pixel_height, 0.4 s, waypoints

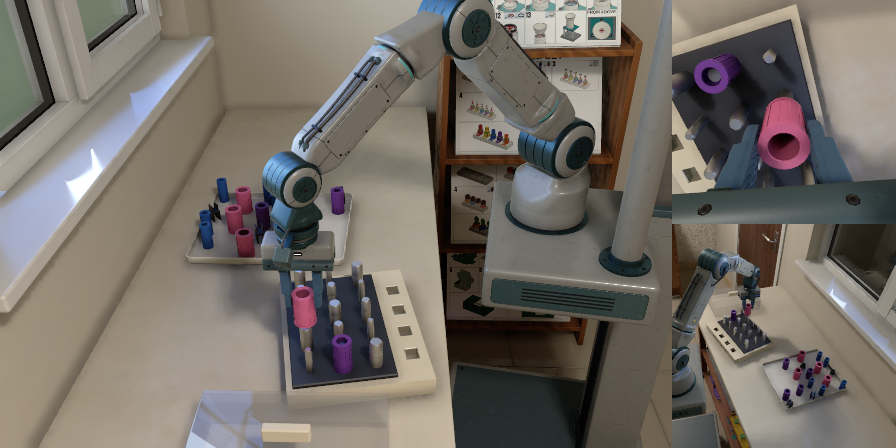R -86 688 870, 0 100 0, -100 0 8, 37. Base. Camera 841, -2 53 85, 100 5 0

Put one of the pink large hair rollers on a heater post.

R304319108500500500492 B500500500
